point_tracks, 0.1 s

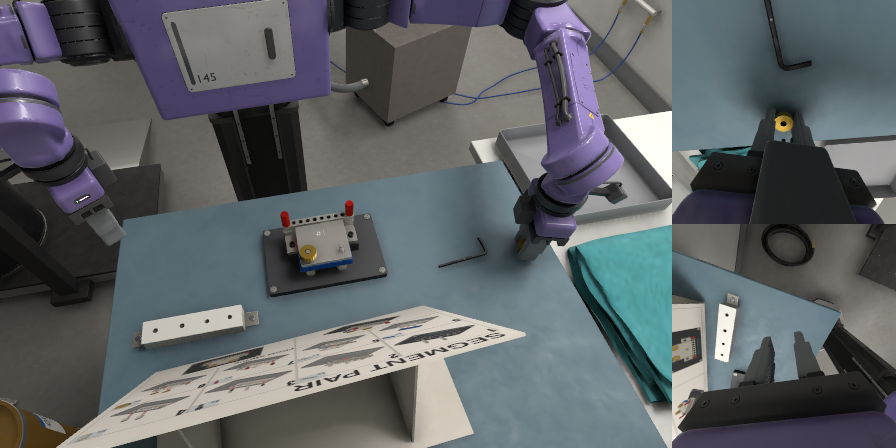R -333 3 613, 2 58 81, -65 -61 45, 30. L 330 37 728, 2 58 81, 11 -81 57, 26. Base. Camera 1537, -2 -58 -81
0: (61.4, 168.3, 0.516)
1: (113.3, 235.6, 0.602)
2: (99.6, 214.6, 0.624)
10: (553.2, 201.1, 0.631)
11: (523.7, 233.2, 0.741)
12: (527.6, 255.5, 0.715)
base: (0.000, 0.000, 0.000)

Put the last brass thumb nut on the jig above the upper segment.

0: (61.3, 168.4, 0.516)
1: (113.3, 235.7, 0.602)
2: (99.5, 214.6, 0.624)
10: (555.5, 196.5, 0.622)
11: (526.3, 235.9, 0.725)
12: (528.3, 245.7, 0.714)
